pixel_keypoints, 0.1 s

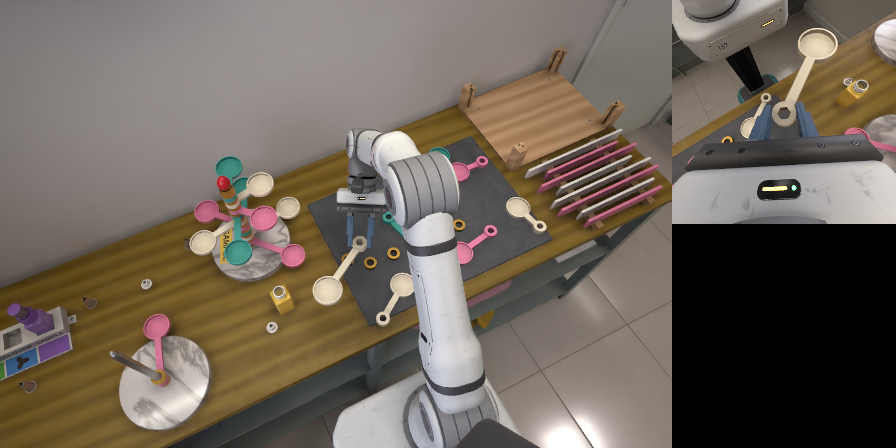R 56 40 1091, -3 97 25, -100 -5 8, 33. Base. Camera 1193, -5 -48 -87

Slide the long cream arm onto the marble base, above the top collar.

R509458468511537469490531472
